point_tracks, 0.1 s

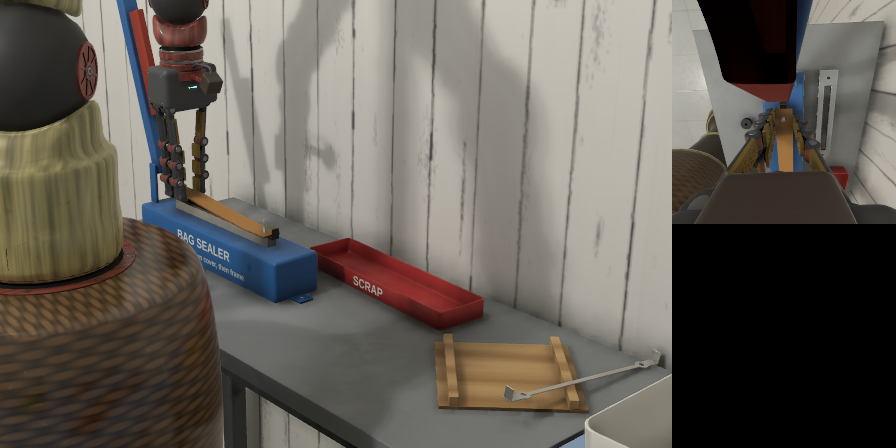R -224 -62 1620, 0 95 33, 76 -21 62, 27. Camera 576, 0 -94 -33
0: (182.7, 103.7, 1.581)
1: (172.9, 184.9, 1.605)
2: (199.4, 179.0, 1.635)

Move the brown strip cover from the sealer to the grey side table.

0: (182.6, 98.9, 1.578)
1: (175.2, 179.9, 1.605)
2: (197.1, 175.1, 1.629)
